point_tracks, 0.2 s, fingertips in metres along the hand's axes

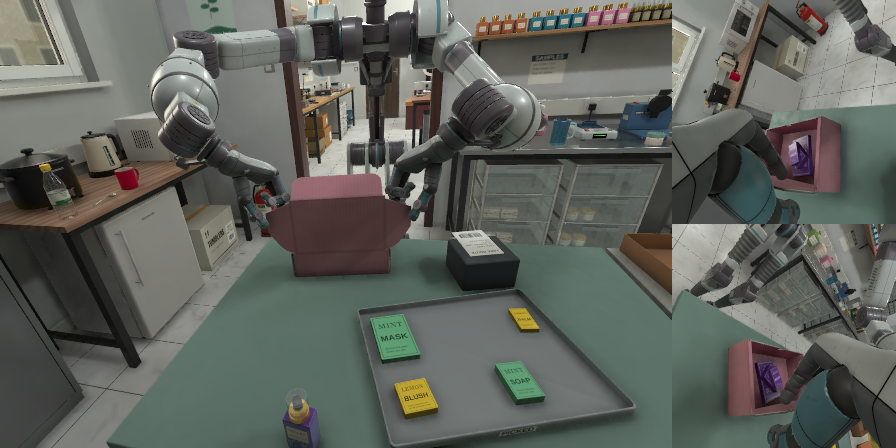R -148 -15 750, 36 93 9, 69 -33 64, 16, tips 21 32 153, 23 83 155, 9 54 92. L 157 -33 732, -26 96 12, 65 27 -71, 15, tips 21 -33 154, 23 -83 155, 9 -55 93. Base. Camera 479, -7 -89 -45
0: (251.6, 168.1, 0.739)
1: (265.2, 219.2, 0.739)
2: (277.7, 214.3, 0.762)
3 thumb: (0.021, 0.032, 0.153)
4 index: (0.023, 0.083, 0.155)
5 middle: (0.009, 0.054, 0.092)
10: (419.6, 156.4, 0.718)
11: (410.5, 210.1, 0.720)
12: (398.1, 206.5, 0.745)
13 thumb: (0.021, -0.033, 0.154)
14 index: (0.023, -0.083, 0.155)
15 middle: (0.009, -0.055, 0.093)
base: (0.000, 0.000, 0.000)

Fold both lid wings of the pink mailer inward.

0: (252.5, 169.0, 0.744)
1: (266.9, 219.2, 0.745)
2: (277.2, 215.3, 0.763)
3 thumb: (0.021, 0.037, 0.153)
4 index: (0.024, 0.077, 0.155)
10: (418.6, 157.3, 0.723)
11: (408.4, 210.3, 0.726)
12: (398.4, 207.4, 0.746)
13 thumb: (0.021, -0.039, 0.154)
14 index: (0.023, -0.078, 0.155)
